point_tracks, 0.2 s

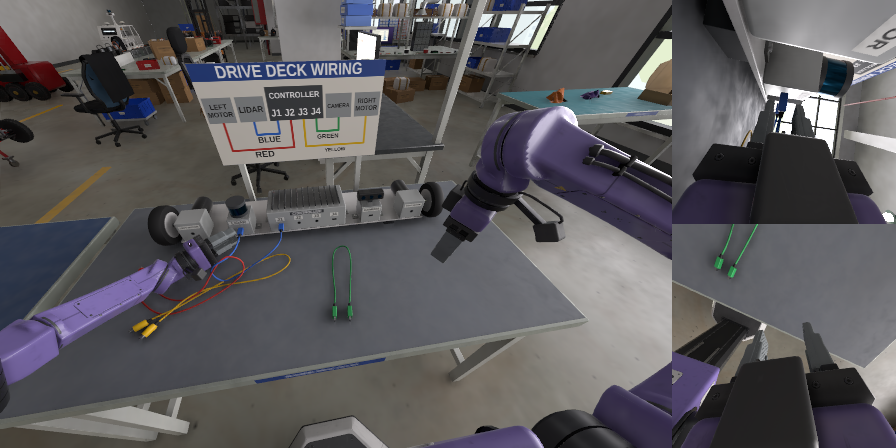R 215 41 431, -9 66 74, 70 -49 52, 51. L -329 39 710, 70 -49 52, 0 -73 -69, 27. Base. Camera 1378, 0 -73 -68
0: (483.2, 197.6, 0.342)
1: (438.2, 254.6, 0.412)
2: (454.4, 234.7, 0.450)
10: (192.2, 257.0, 0.648)
11: (228.8, 230.3, 0.694)
12: (233.5, 240.4, 0.726)
base: (0.000, 0.000, 0.000)

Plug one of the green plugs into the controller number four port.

0: (463.5, 211.1, 0.364)
1: (425.0, 265.0, 0.429)
2: (428.3, 241.6, 0.473)
10: (177.9, 260.9, 0.611)
11: (217.7, 232.4, 0.657)
12: (223.1, 243.0, 0.689)
base: (0.000, 0.000, 0.001)
